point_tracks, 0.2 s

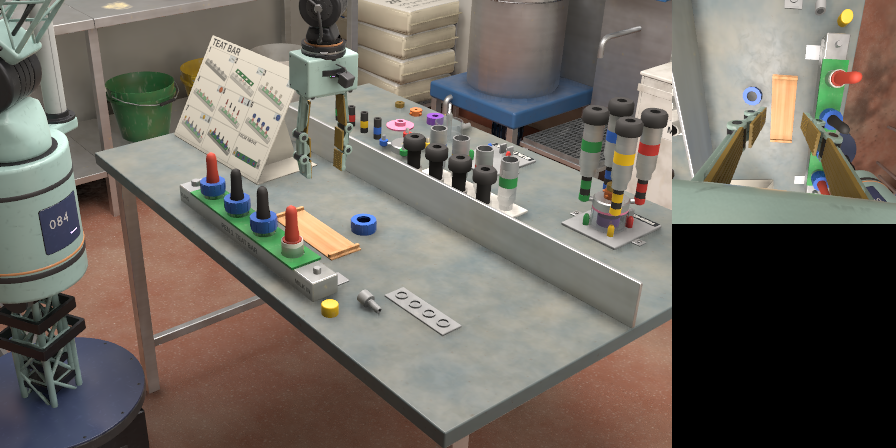R -28 -132 1837, -1 88 47, -86 23 -46, 71. Base. Camera 939, 0 -88 -47
0: (322.2, 107.6, 1.781)
1: (339.9, 156.7, 1.858)
2: (303.2, 165.2, 1.816)
base: (0.000, 0.000, 0.000)

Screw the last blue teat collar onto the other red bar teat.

0: (346.6, 113.9, 1.812)
1: (358.3, 159.0, 1.901)
2: (334.2, 173.2, 1.837)
